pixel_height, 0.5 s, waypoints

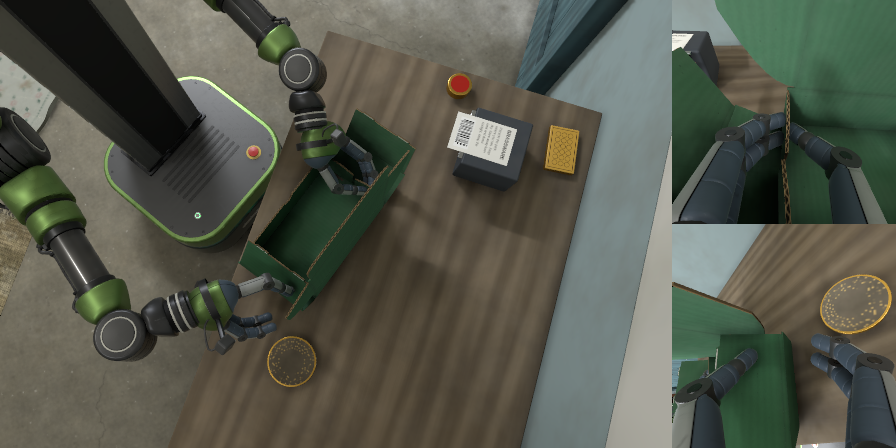R -110 833 31, 76 65 0, -49 57 -66, 59, tips 0 -38 145, 12 38 147, -12 37 147. L 48 880 259, 70 44 -56, -62 -1 -78, 0, tips 0 9 144, 12 -5 146, -12 -5 146. Base. Camera 929, -1 98 21, 100 1 0

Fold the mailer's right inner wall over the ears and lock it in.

R299276082497500502501t500499500i500499500m500500500 L364187043498499496500t500481490i500515493m500515493 B500500500
